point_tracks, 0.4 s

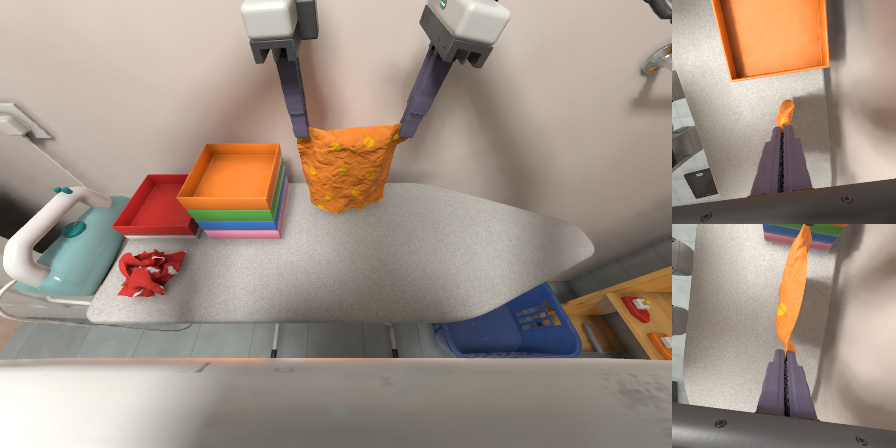R 121 -164 382, -16 55 82, 0 -83 56, 2. L -59 -165 381, 6 56 82, 1 -83 56, 2. Base. Head 0 55. Camera 1342, 0 -57 -82
0: (446.1, 40.7, 0.284)
1: (407.4, 130.3, 0.376)
2: (405.1, 122.8, 0.388)
10: (282.7, 38.6, 0.282)
11: (300.9, 122.4, 0.388)
12: (299.7, 130.1, 0.375)
base: (0.000, 0.000, 0.000)
head: (0.001, 0.959)

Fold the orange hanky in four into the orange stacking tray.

0: (443.2, 53.4, 0.292)
1: (405.6, 137.4, 0.385)
2: (403.5, 129.8, 0.397)
10: (283.5, 51.5, 0.291)
11: (301.1, 129.6, 0.397)
12: (300.1, 136.6, 0.386)
head: (-0.001, 0.958)
